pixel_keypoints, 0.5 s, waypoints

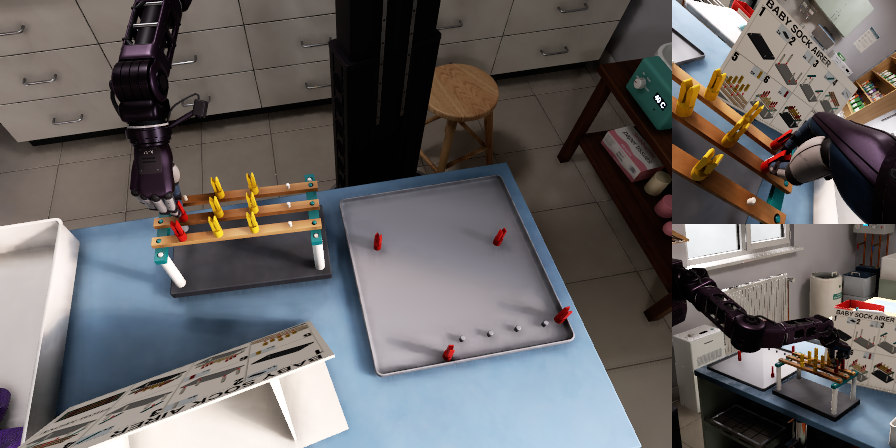R -262 -26 774, 3 58 82, 6 81 -58, 0, tips 13 31 105, 13 47 105, 6 37 54, -8 36 48, -18 35 44. Base. Camera 809, -3 -53 -84

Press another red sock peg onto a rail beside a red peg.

R320410518345475516343489517t501508498i501493498m500500500r500499500l500499501 B500500500
